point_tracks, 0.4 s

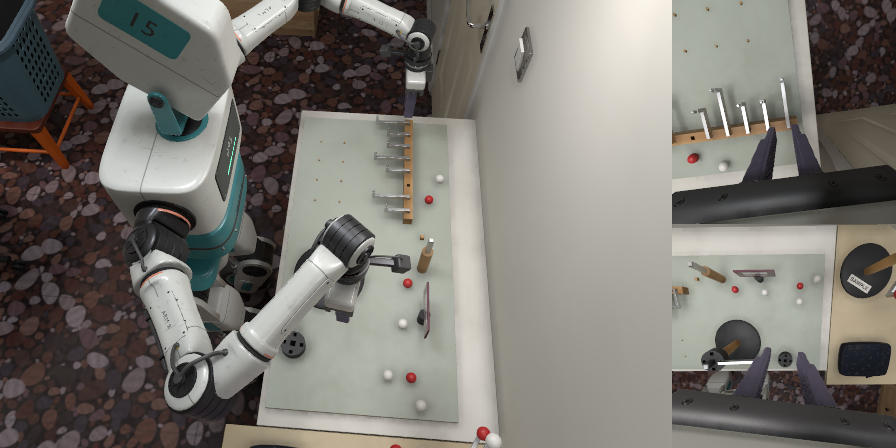R 19 151 975, 0 49 87, -23 85 -48, 44. L 209 -331 1476, 0 50 86, 7 -86 50, 26. Base. Camera 1235, 0 -50 -87
0: (346.3, 277.6, 0.870)
1: (348.9, 287.6, 0.990)
2: (341.5, 318.6, 0.959)
10: (413.1, 76.5, 1.372)
11: (407.7, 101.8, 1.488)
12: (407.6, 113.8, 1.465)
base: (0.000, 0.000, 0.000)

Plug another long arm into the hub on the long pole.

0: (379.0, 335.1, 0.893)
1: (381.1, 339.7, 1.011)
2: (367.6, 368.9, 0.983)
10: (413.1, 82.2, 1.398)
11: (407.8, 106.2, 1.514)
12: (407.7, 118.1, 1.491)
